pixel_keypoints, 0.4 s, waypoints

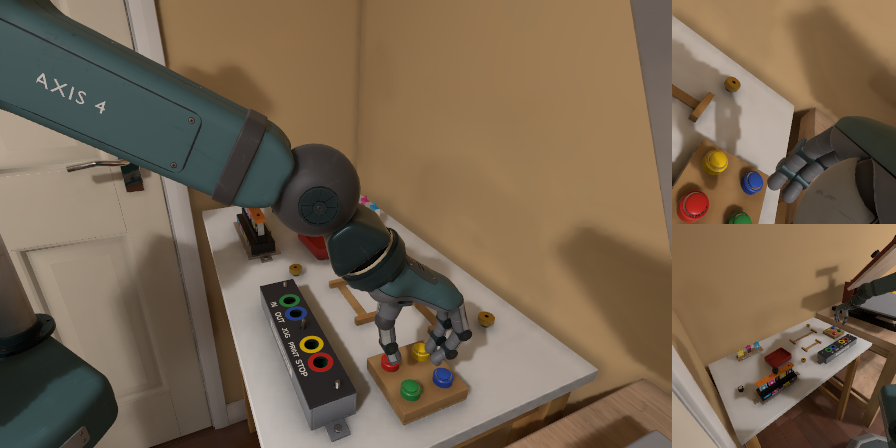R 91 146 428, -1 90 43, 99 -6 14, 32, tips 15 23 124, 24 70 126, 7 70 126. Base. Camera 1263, 0 -90 -43

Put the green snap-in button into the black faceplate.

R584618558555741553592735550i500500500m500500500 B500500500
